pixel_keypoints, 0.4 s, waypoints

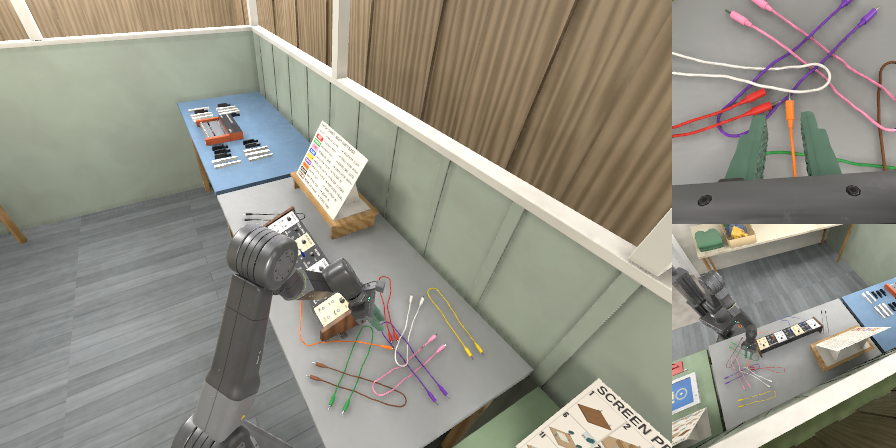R 136 306 1022, 56 73 40, -18 58 -80, 26. Base. Camera 1012, 2 -76 -65

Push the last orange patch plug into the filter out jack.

R527638526547661528545680532
